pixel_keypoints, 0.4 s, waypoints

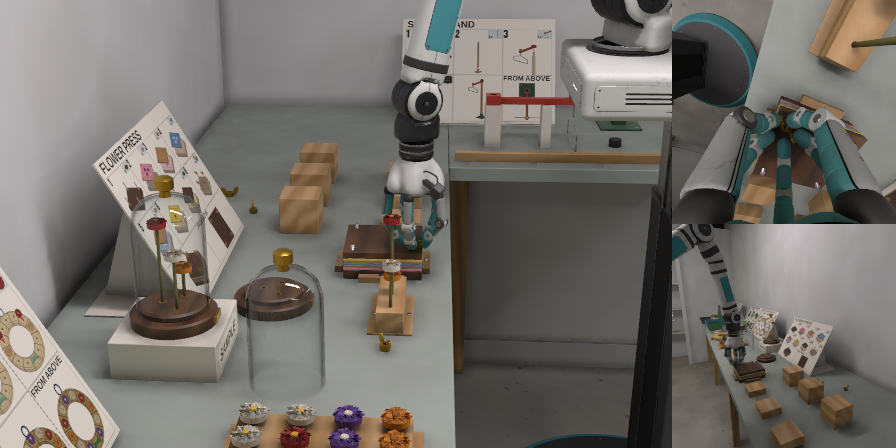R 140 24 1788, 1 94 35, -80 -20 57, 23, tips 0 -20 147, 18 -6 146, 12 16 147, -11 15 146, -19 -6 146. Base. Camera 730, -1 -94 -35

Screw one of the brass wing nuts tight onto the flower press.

R581424498581526495578514501t500499500i500500500m498500500r500500500l500500500 B500500500
